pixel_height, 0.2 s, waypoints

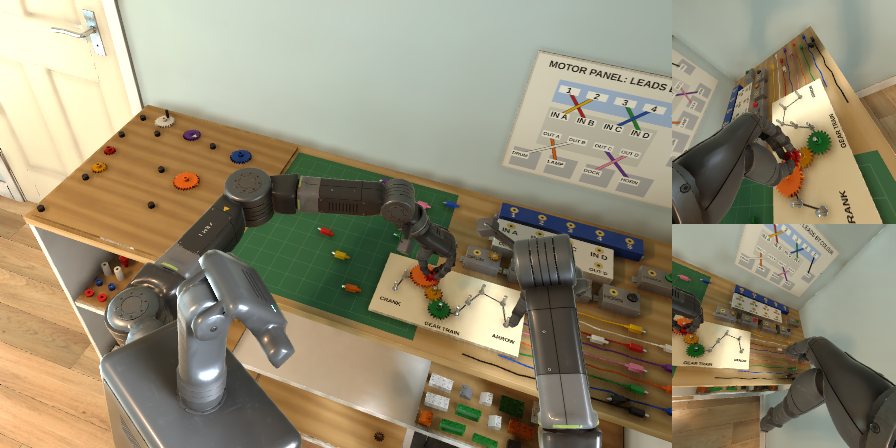R 364 734 541, 0 100 0, 75 0 67, 96, tips 15 -12 123, 21 106 124, 4 106 125, -13 107 122, -28 104 102. L 260 957 782, 0 100 0, -100 0 8, 8, tips 15 -33 124, 24 -57 125, 6 -55 125, -10 -43 56, -22 -42 51. Base. Camera 1058, 3 72 69, 100 -4 0

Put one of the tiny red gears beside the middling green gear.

R534301324 L460292089500506500492t501493498i499505498m500503499r500500500l500500500 B500500500
